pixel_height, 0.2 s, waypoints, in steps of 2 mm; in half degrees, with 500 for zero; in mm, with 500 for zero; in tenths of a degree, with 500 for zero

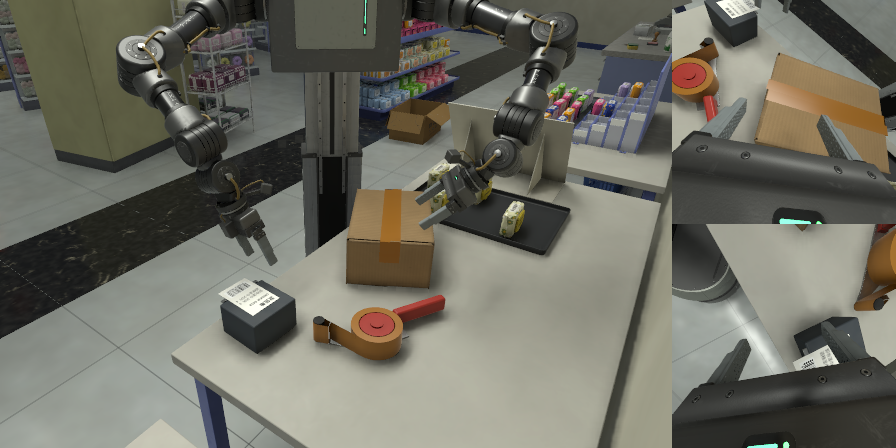R -176 602 913, 36 93 -3, 62 -26 -74, 99. L 204 512 961, -75 66 8, 6 -5 100, 99. Base. Camera 1494, 0 49 87, 100 0 0

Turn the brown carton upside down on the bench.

R266251444491476492500 L435215486476523511500 B500500500
